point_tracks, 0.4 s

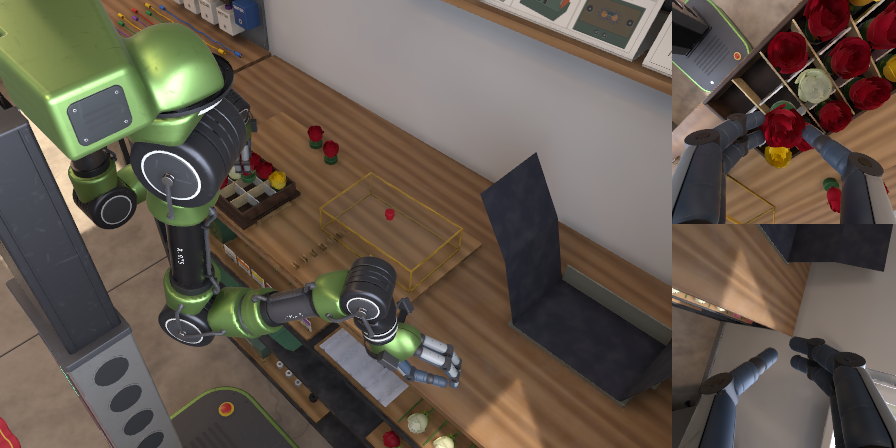R 182 254 1032, 78 56 28, 57 -45 -68, 13, tips 0 -15 146, 12 14 146, -12 14 147. L -236 -163 1635, 3 70 71, 4 -71 70, 39, tips 0 28 145, 12 -29 147, -12 -27 146. Base. Camera 1164, -3 -70 -71
0: (390.2, 339.5, 0.999)
1: (438.0, 379.2, 1.044)
2: (451.6, 373.6, 1.021)
3: (0.000, -0.015, 0.146)
4: (0.012, 0.014, 0.146)
5: (-0.012, 0.014, 0.147)
10: (238.9, 123.7, 1.549)
11: (246.8, 153.8, 1.655)
12: (243.6, 168.2, 1.614)
13: (0.000, 0.028, 0.145)
14: (0.012, -0.029, 0.147)
15: (-0.012, -0.027, 0.146)
base: (0.000, 0.000, 0.000)

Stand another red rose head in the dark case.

0: (390.3, 339.5, 0.999)
1: (438.1, 379.1, 1.044)
2: (451.6, 373.6, 1.022)
10: (240.5, 136.2, 1.576)
11: (247.8, 166.9, 1.677)
12: (245.5, 177.7, 1.646)
13: (0.000, 0.020, 0.143)
14: (0.012, -0.021, 0.145)
15: (-0.012, -0.021, 0.144)
